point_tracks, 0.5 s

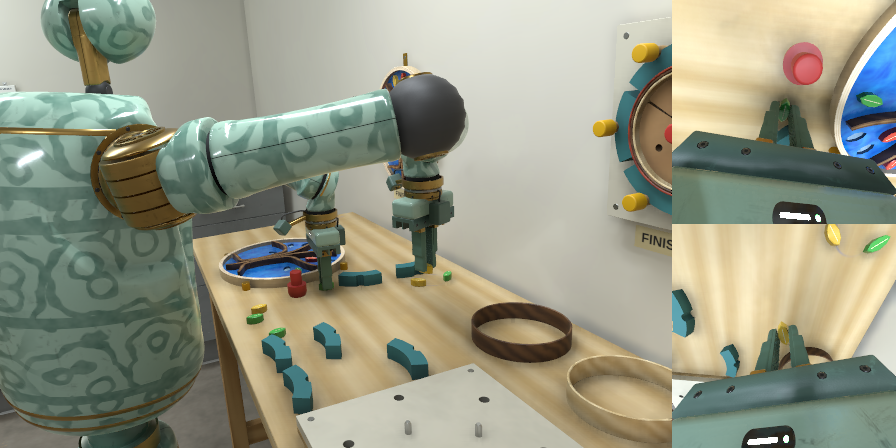R 157 67 918, 8 96 26, 74 -23 63, 15. L -21 119 1085, 7 96 26, -25 -24 94, 15. Base. Camera 416, -8 -96 -26
0: (422.1, 194.7, 0.887)
1: (418.0, 264.1, 0.907)
2: (430.6, 258.6, 0.929)
10: (320.2, 224.7, 1.053)
11: (322.9, 277.4, 1.101)
12: (326.7, 283.1, 1.068)
base: (0.000, 0.000, 0.000)

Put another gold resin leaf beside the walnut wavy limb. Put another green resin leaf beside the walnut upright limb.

0: (422.1, 194.6, 0.887)
1: (420.7, 262.8, 0.912)
2: (428.0, 259.7, 0.924)
10: (318.5, 185.9, 1.086)
11: (323.0, 239.5, 1.127)
12: (323.6, 242.2, 1.108)
